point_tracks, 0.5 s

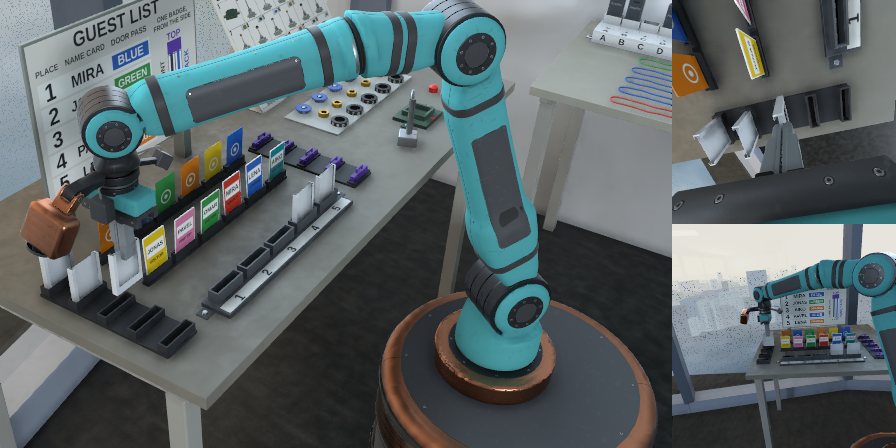R -332 41 1256, -6 82 56, 87 32 -38, 0. Camera 1666, 6 -82 -57
0: (115.8, 183.8, 1.188)
1: (118.2, 246.8, 1.260)
2: (128.1, 251.1, 1.252)

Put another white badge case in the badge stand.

0: (197.1, 157.1, 1.260)
1: (195.1, 218.1, 1.332)
2: (204.9, 222.0, 1.324)
